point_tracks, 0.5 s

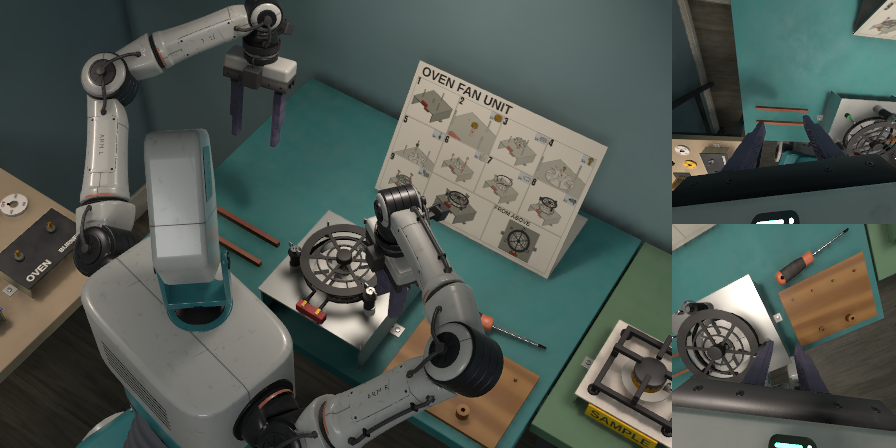R 93 132 1689, -1 62 79, 38 73 -57, 39. L -156 -176 1873, -11 79 61, 93 30 -22, 70. Base. Camera 2419, 1 -62 -79
0: (392.4, 258.2, 1.595)
1: (381.5, 285.5, 1.706)
2: (395.3, 311.7, 1.672)
10: (258.3, 78.0, 1.800)
11: (276.0, 138.6, 1.863)
12: (233.8, 125.9, 1.882)
base: (0.000, 0.000, 0.000)

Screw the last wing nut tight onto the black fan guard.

0: (370.5, 261.6, 1.590)
1: (357.5, 290.6, 1.698)
2: (378.4, 313.4, 1.670)
10: (258.0, 78.1, 1.800)
11: (275.7, 138.7, 1.863)
12: (233.6, 126.0, 1.883)
